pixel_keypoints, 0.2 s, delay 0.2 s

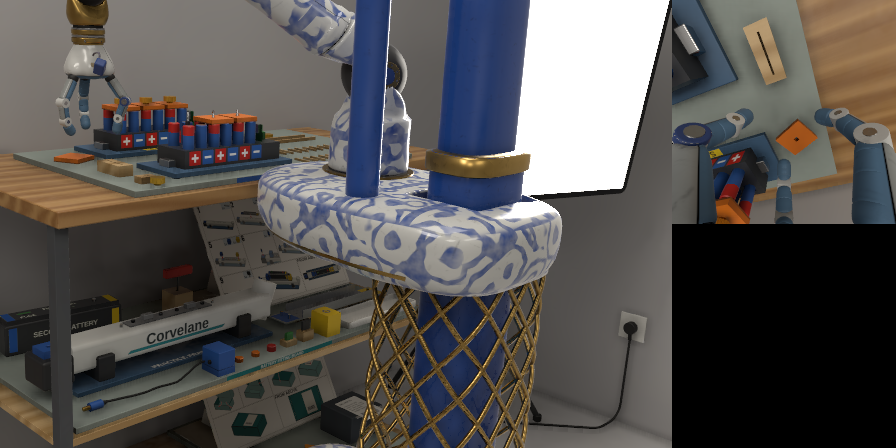R -457 -184 1610, -4 97 25, -100 -5 4, 79, tips 0 -47 146, 41 24 146, -41 24 146. Base. Camera 1186, 5 -97 -24

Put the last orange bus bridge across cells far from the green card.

R246269520272368512224361527t500500500i500500500m501499500 B500500500
